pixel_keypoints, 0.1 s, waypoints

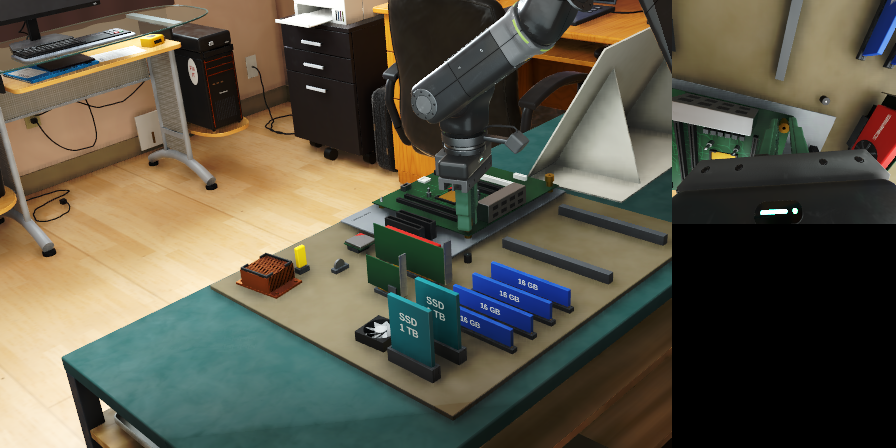R 210 -7 1416, 9 90 43, -47 42 -77, 14. Base. Camera 670, -10 -90 -43

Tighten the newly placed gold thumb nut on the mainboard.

R627388500634484502625500498 B500500501
